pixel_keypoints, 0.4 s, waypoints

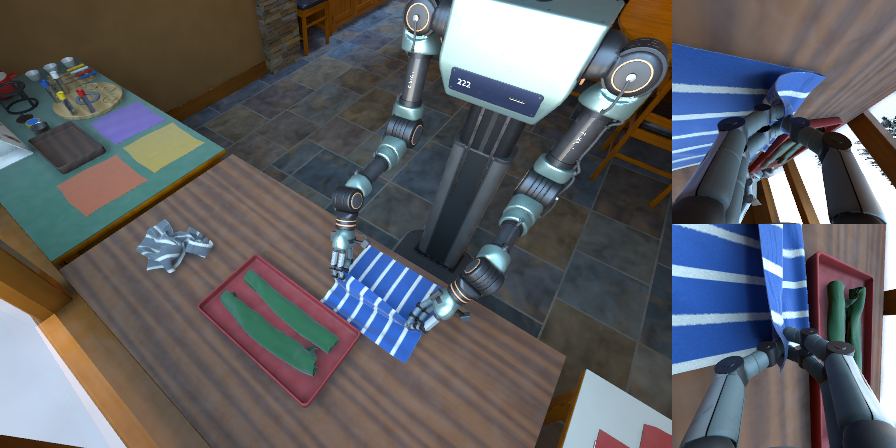R 18 157 1004, -6 98 21, -51 15 -85, 0, tips 0 -4 143, 12 7 145, -12 5 145. L 213 276 908, -60 65 48, -20 46 -87, 0, tips 0 3 143, 12 -3 145, -12 -4 145. Base. Camera 1724, 0 -62 -78

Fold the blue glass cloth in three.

R511517516509572515505574516t500514492i500487494m500488494 L611611517579650514579642514t500485491i500513494m500513493 B500500500
